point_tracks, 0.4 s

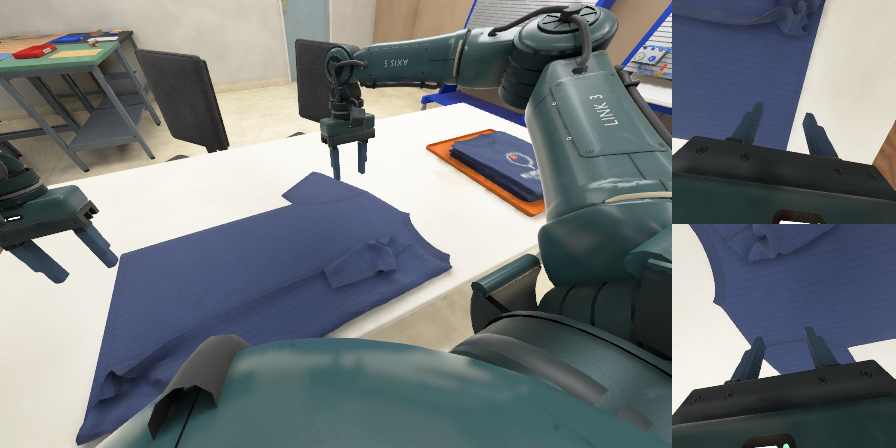R 32 -127 541, 8 81 58, -91 29 -29, 56. L -402 67 358, 8 81 58, -90 31 -30, 56. Base. Camera 431, 0 -69 -72
0: (346.1, 116.1, 0.471)
1: (362.2, 166.7, 0.552)
2: (334.2, 173.8, 0.529)
10: (14.3, 199.8, 0.288)
11: (52.7, 274.1, 0.346)
12: (111.7, 256.9, 0.369)
base: (0.000, 0.000, 0.000)

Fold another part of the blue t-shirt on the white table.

0: (342.0, 115.7, 0.488)
1: (356.4, 163.6, 0.576)
2: (329.4, 170.3, 0.553)
10: (25.6, 193.1, 0.307)
11: (63.5, 261.8, 0.370)
12: (116.2, 246.8, 0.392)
